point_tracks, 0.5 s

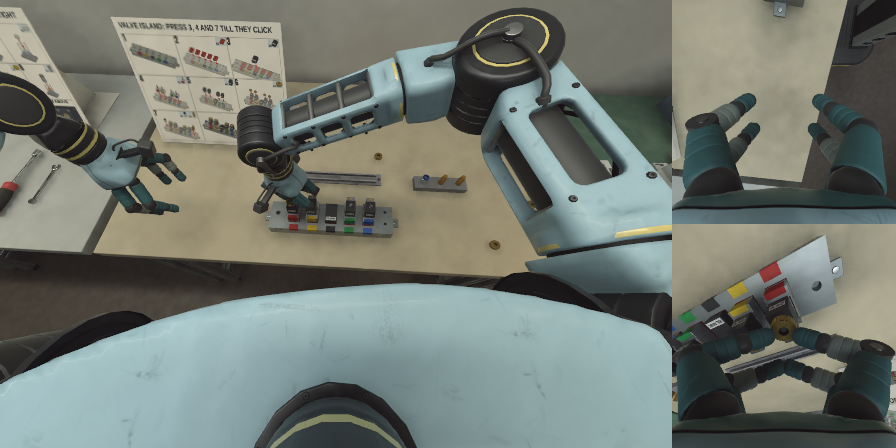R -98 -70 549, 7 27 96, -89 -43 18, 14, tips 19 -15 108, 19 15 108, -19 6 108, -19 -6 108. L -350 -65 468, 21 37 90, 7 92 -39, 58, tips 19 37 131, 19 -37 131, -19 -36 131, -19 37 131. Base. Camera 570, 0 -40 -92
0: (280.1, 170.5, 0.433)
1: (301.0, 197.4, 0.546)
2: (289.1, 191.8, 0.552)
3: (0.019, -0.015, 0.108)
4: (0.019, 0.015, 0.108)
5: (-0.019, 0.006, 0.108)
6: (-0.019, -0.006, 0.108)
10: (100.6, 154.8, 0.359)
11: (163.1, 208.4, 0.452)
12: (171.3, 176.3, 0.483)
13: (0.019, 0.037, 0.131)
14: (0.019, -0.037, 0.131)
15: (-0.019, -0.036, 0.131)
16: (-0.019, 0.037, 0.131)
base: (0.000, 0.000, 0.000)

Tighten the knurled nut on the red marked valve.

0: (281.0, 171.8, 0.435)
1: (299.7, 204.3, 0.541)
2: (299.2, 197.2, 0.549)
3: (0.019, -0.012, 0.107)
4: (0.019, 0.010, 0.106)
5: (-0.019, 0.003, 0.106)
6: (-0.019, -0.002, 0.105)
10: (100.8, 154.6, 0.359)
11: (163.2, 208.4, 0.452)
12: (171.4, 176.1, 0.483)
